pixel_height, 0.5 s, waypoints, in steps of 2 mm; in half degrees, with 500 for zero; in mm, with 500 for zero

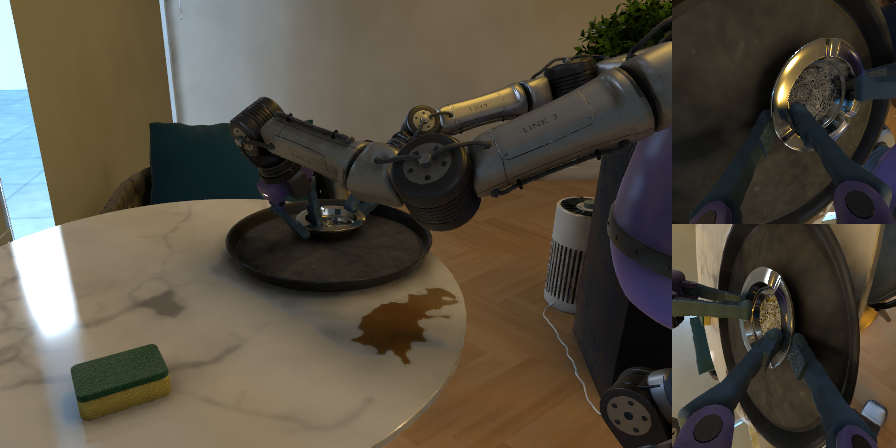R 34 393 1026, -61 61 -51, 47 79 39, 7. L -51 396 955, 33 90 27, 70 -43 57, 15. Camera 1175, 0 38 92, 100 1 0

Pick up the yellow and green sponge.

R356206393500500500514 L306222392499500500515
